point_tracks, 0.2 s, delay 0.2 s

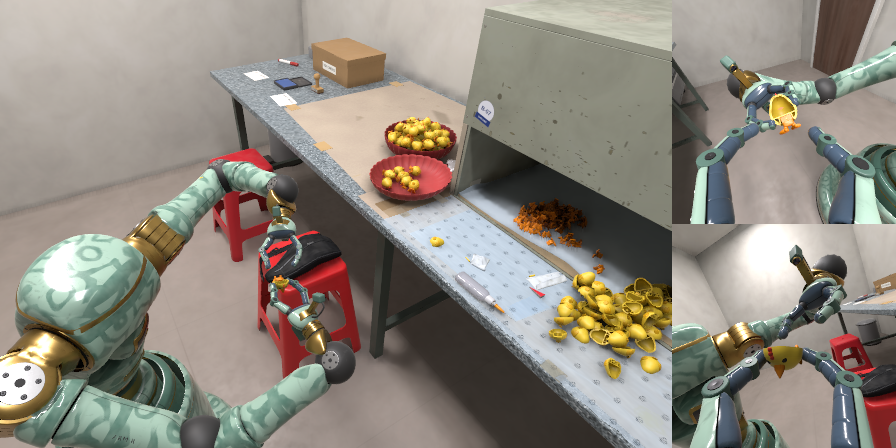R -100 113 749, -57 -67 47, 72 -14 68, 24, tips 0 -18 96, 0 17 97. L -105 75 772, 5 85 -52, -99 10 7, 38, tips 0 25 96, 0 -25 97. Camera 1411, -1 -79 -62
0: (316.7, 336.0, 0.692)
1: (270.9, 286.9, 0.734)
2: (290.3, 281.2, 0.764)
3: (0.000, -0.018, 0.096)
4: (0.000, 0.017, 0.097)
10: (281.2, 209.9, 0.835)
11: (264.9, 263.9, 0.774)
12: (295.1, 260.9, 0.770)
13: (0.000, 0.025, 0.096)
14: (0.000, -0.025, 0.097)

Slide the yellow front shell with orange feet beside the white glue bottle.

0: (316.7, 336.0, 0.692)
1: (274.4, 285.8, 0.739)
2: (287.0, 282.2, 0.759)
3: (0.000, -0.011, 0.095)
4: (0.000, 0.008, 0.095)
10: (279.2, 218.6, 0.825)
11: (264.4, 273.9, 0.762)
12: (294.9, 270.4, 0.760)
13: (0.000, 0.024, 0.096)
14: (0.000, -0.024, 0.096)
